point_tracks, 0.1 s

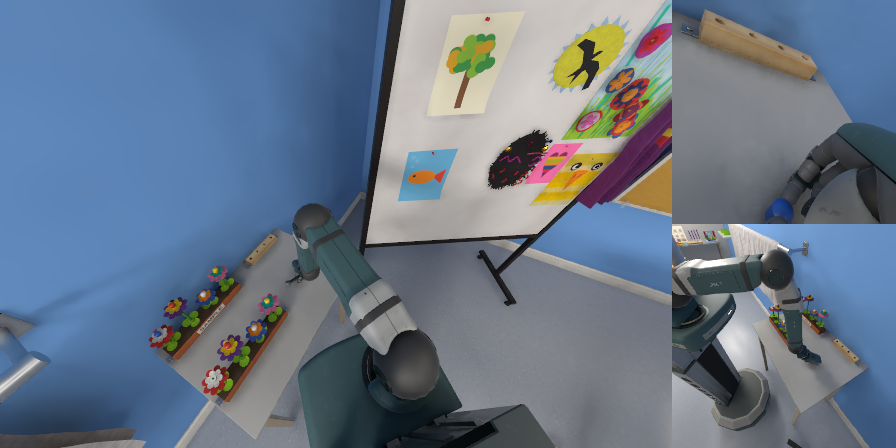R -183 249 1067, -13 70 70, -38 -69 62, 5, tips 18 32 105, 18 60 107, 6 43 70. Base. Camera 962, 0 -67 -74
0: (296.8, 260.6, 0.983)
1: (297.3, 277.5, 1.060)
2: (295.9, 273.2, 1.075)
3: (0.018, 0.032, 0.105)
4: (0.018, 0.060, 0.107)
5: (0.006, 0.043, 0.070)
base: (0.000, 0.000, 0.000)

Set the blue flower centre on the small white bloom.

0: (295.3, 257.5, 0.958)
1: (295.8, 274.7, 1.036)
2: (294.6, 271.1, 1.048)
3: (0.018, 0.036, 0.104)
4: (0.019, 0.055, 0.105)
5: (0.006, 0.043, 0.067)
